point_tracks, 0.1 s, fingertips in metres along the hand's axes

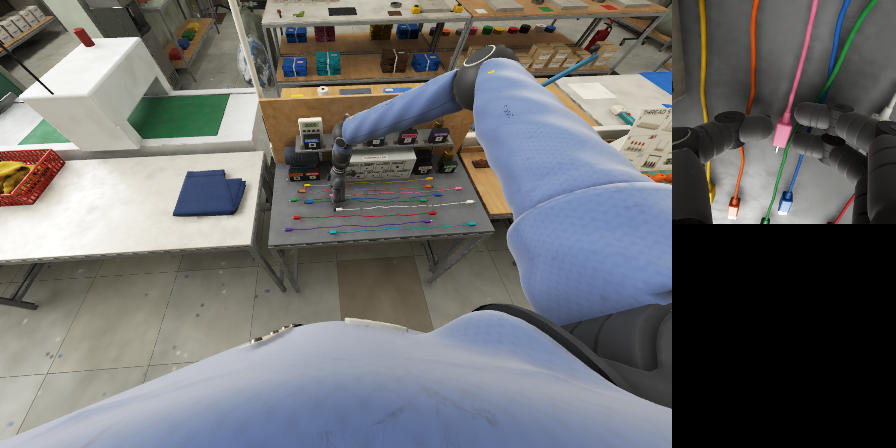R -6 -139 1104, -11 52 85, 23 84 -48, 17, tips 0 -21 158, 15 19 160, -15 18 160. Base. Camera 878, 0 -52 -85
0: (336.6, 178.1, 1.002)
1: (332.9, 191.9, 1.113)
2: (334.6, 197.8, 1.095)
3 thumb: (0.000, -0.021, 0.158)
4 index: (0.015, 0.019, 0.160)
5 middle: (-0.015, 0.018, 0.160)
base: (0.000, 0.000, 0.000)

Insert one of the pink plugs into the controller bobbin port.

0: (336.6, 178.4, 1.004)
1: (332.9, 192.4, 1.114)
2: (334.4, 197.7, 1.098)
3 thumb: (0.000, -0.018, 0.157)
4 index: (0.015, 0.016, 0.159)
5 middle: (-0.015, 0.016, 0.159)
